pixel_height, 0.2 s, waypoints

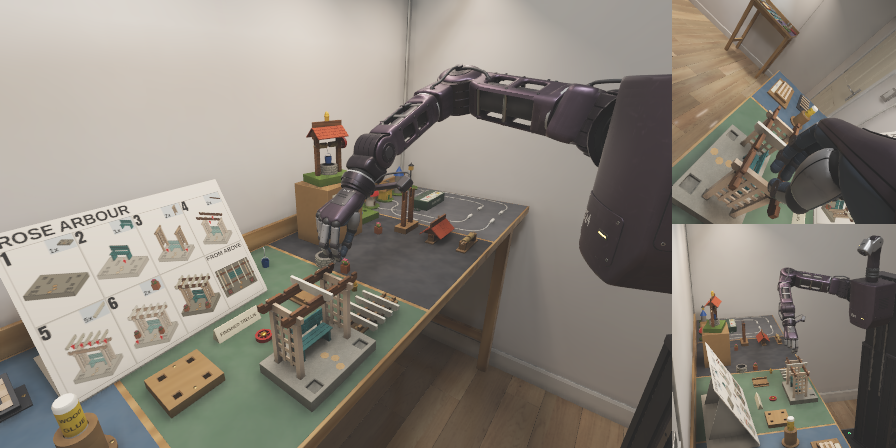R 0 284 557, -8 100 -5, -68 -9 -73, 5, tips 13 32 103, 19 49 105, 5 49 104, -8 34 55, -18 33 49. Base. Camera 471, -1 38 93, 100 3 0

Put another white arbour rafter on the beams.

R357254162498498500497t500499501i500499500m500501500r500500500l500500500 B500500500
